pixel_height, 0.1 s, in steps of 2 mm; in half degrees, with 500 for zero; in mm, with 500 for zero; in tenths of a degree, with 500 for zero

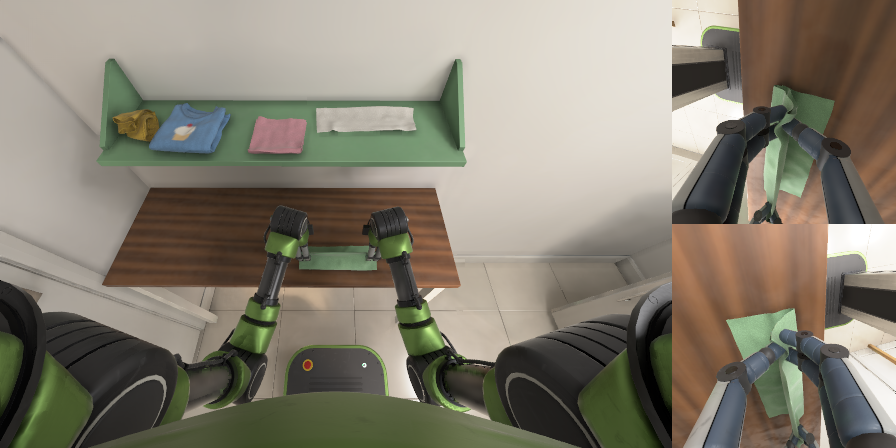R 116 752 344, -7 98 -20, -5 -20 -98, 0, tips 0 -5 147, 12 4 147, -12 5 148. L -101 753 346, 7 98 -20, -4 21 98, 0, tips 0 4 146, 12 -5 147, -12 -6 148. Base. Camera 1617, 0 85 52, 100 0 0

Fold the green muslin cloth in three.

R370251425489500500501t500526485i500480490m500478489 L305250425490500500500t500474484i500519490m500522488 B500500500
